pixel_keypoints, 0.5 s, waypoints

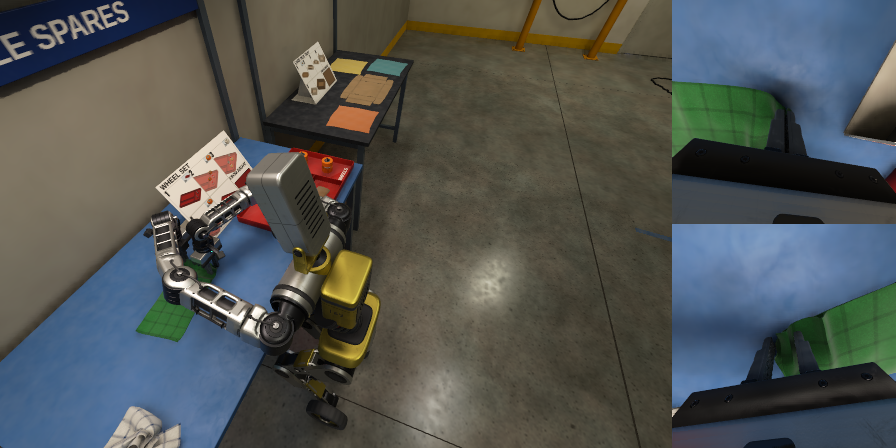R -473 168 1189, -4 71 70, -35 65 -68, 28. L -581 130 1181, -4 67 74, 35 -69 64, 2. Base. Camera 1005, 0 -68 -74

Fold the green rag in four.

R369535501380560498374571505 L337520499349548496347550502 B500500500
